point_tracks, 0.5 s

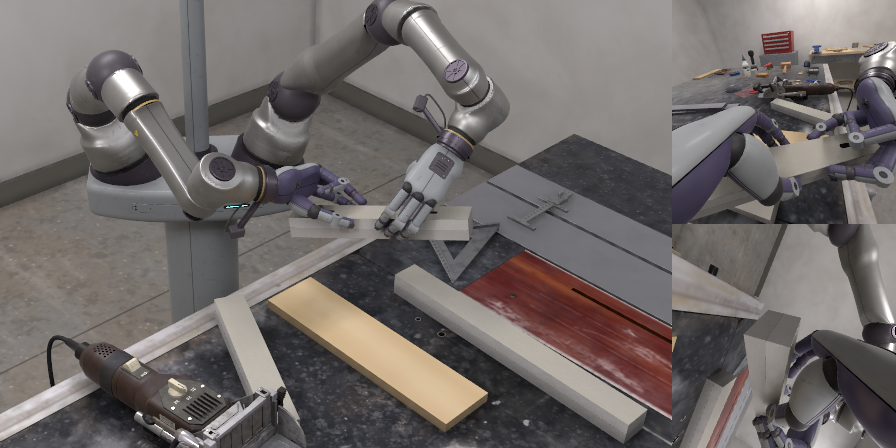R 26 -19 1713, 90 43 -6, 27 -46 85, 50, tips 16 18 137, 25 84 138, 6 84 138, -11 28 71. L 91 -11 1695, -52 67 53, 26 -47 84, 44, tips 17 -20 137, 25 -80 138, 5 -81 138, -14 -81 134. Camera 1934, 4 -83 -55
0: (287.5, 182.3, 1.720)
1: (344.8, 221.2, 1.684)
2: (355.2, 203.1, 1.743)
3: (0.016, 0.018, 0.137)
4: (0.025, 0.084, 0.138)
5: (0.006, 0.084, 0.138)
6: (-0.011, 0.028, 0.071)
10: (428.6, 167.4, 1.631)
11: (392.4, 207.9, 1.721)
12: (384.3, 225.3, 1.668)
13: (0.017, -0.020, 0.137)
14: (0.025, -0.080, 0.138)
15: (0.005, -0.081, 0.138)
16: (-0.014, -0.081, 0.134)

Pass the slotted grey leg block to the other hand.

0: (253.5, 168.1, 1.699)
1: (298.4, 218.7, 1.643)
2: (324.7, 192.5, 1.721)
3: (0.016, 0.003, 0.137)
4: (0.027, 0.099, 0.138)
5: (0.005, 0.099, 0.138)
6: (-0.011, 0.031, 0.087)
10: (443.2, 170.0, 1.636)
11: (400.5, 217.9, 1.703)
12: (403.5, 231.7, 1.660)
13: (0.020, -0.059, 0.124)
14: (0.023, -0.059, 0.132)
15: (0.005, -0.070, 0.134)
16: (-0.014, -0.076, 0.133)
